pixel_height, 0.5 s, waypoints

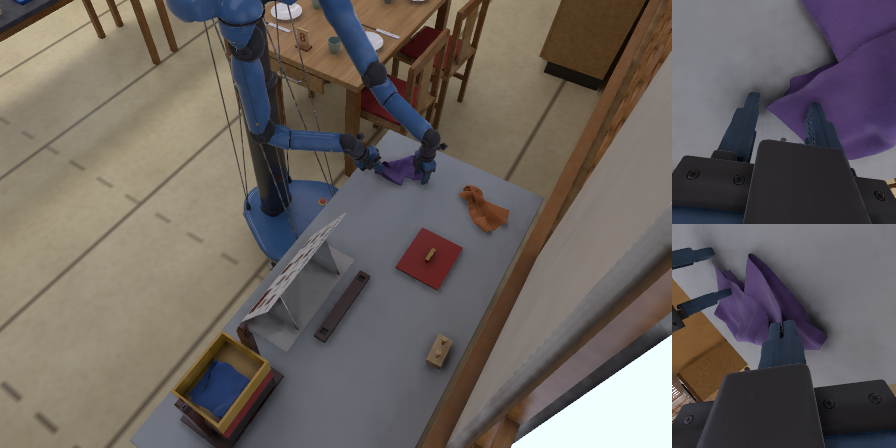R 182 1479 1323, 63 77 13, -75 64 -16, 2. L 349 1516 1311, -1 100 4, -38 -4 92, 47. Base. Camera 1531, 0 82 58, 100 0 0

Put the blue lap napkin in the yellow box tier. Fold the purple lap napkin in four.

R380167052500500500498 L420176009
